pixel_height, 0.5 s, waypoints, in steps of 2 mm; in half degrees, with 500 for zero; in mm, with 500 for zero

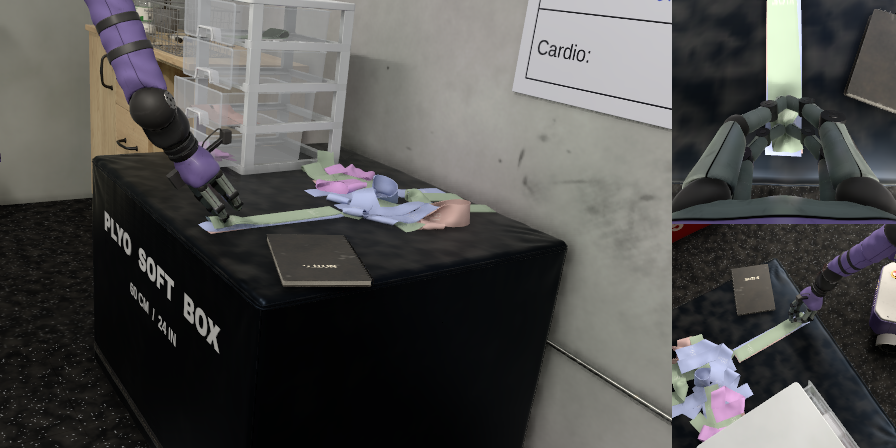R -167 432 1268, 49 80 35, 58 0 -81, 0, tips 18 -2 147, 18 7 148, -18 9 146, -18 -6 146. Camera 1068, 3 33 94, 100 -10 0

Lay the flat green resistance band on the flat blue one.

R226208318500500500624t500431501i500567499m500570499r500427499
